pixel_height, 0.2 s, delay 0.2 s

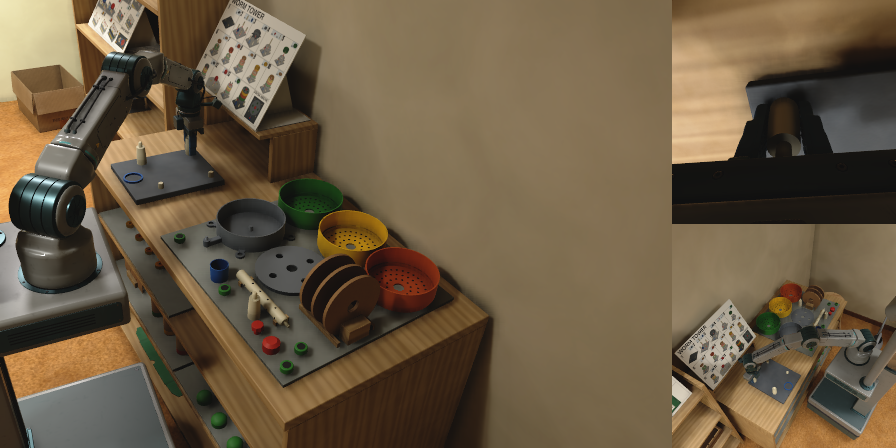R -358 904 1648, 0 100 0, 54 0 -84, 27. Camera 942, 6 57 82, 99 -11 0

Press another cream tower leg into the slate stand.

R190147039500500500517
